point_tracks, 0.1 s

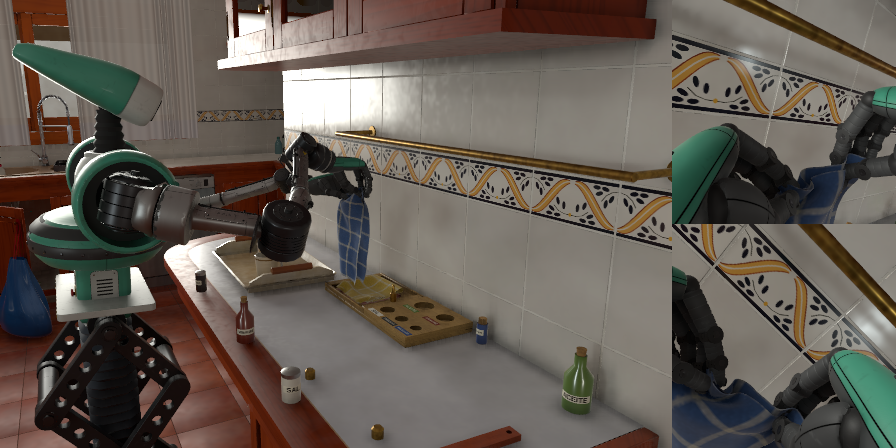R 62 -79 1484, 41 83 39, 73 -55 42, 0, tips 15 49 120, 22 57 126, 4 54 125, -13 49 122, -28 51 109. L 27 -73 1558, 48 60 -64, -85 50 -18, 0, tips 19 -49 120, 21 -62 127, 5 -50 123, -13 -50 122, -27 -51 109. Base. Camera 591, -1 -97 -23
0: (340.2, 153.3, 1.437)
1: (355.8, 195.0, 1.480)
2: (361.1, 191.0, 1.488)
3: (0.015, 0.049, 0.120)
4: (0.022, 0.057, 0.126)
5: (0.004, 0.054, 0.125)
6: (-0.013, 0.049, 0.122)
7: (-0.028, 0.051, 0.109)
10: (324.4, 173.4, 1.634)
11: (341.8, 198.6, 1.556)
12: (347.8, 195.1, 1.560)
13: (0.019, -0.049, 0.120)
14: (0.021, -0.062, 0.127)
15: (0.005, -0.050, 0.123)
16: (-0.013, -0.050, 0.122)
17: (-0.027, -0.051, 0.109)
base: (0.000, 0.000, 0.000)

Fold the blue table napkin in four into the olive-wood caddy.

0: (340.1, 153.3, 1.437)
1: (355.7, 195.0, 1.479)
2: (361.0, 191.0, 1.488)
3: (0.020, 0.075, 0.105)
4: (0.020, 0.034, 0.116)
5: (0.004, 0.045, 0.120)
10: (324.4, 173.5, 1.634)
11: (341.8, 198.7, 1.556)
12: (347.8, 195.2, 1.560)
13: (0.020, -0.074, 0.105)
14: (0.019, -0.035, 0.116)
15: (0.005, -0.045, 0.120)
